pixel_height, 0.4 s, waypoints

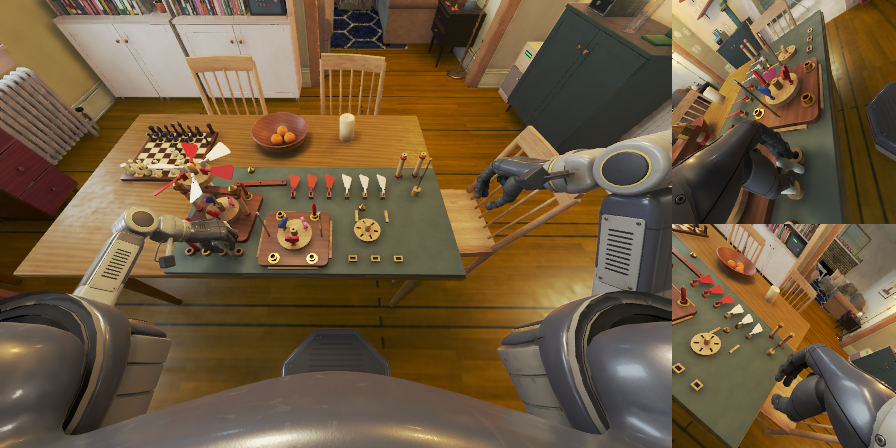R 337 395 312, 0 100 0, -17 0 98, 17, tips 15 31 125, 24 63 125, 6 63 125, -10 40 66, -21 39 60. L -348 640 310, 0 100 0, -87 0 -50, 16, tips 15 -30 124, 24 -60 126, 6 -63 125, -10 -40 66, -22 -39 59. Base. Head 0 58. Camera 713, 0 85 53, 100 0 0

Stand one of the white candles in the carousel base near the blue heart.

R486198318500500500499t500500500i501500500m500500500r500500500l500500500 L225247073500500500487t500494500i500509500m500507500r500500500l500500500 B500500500
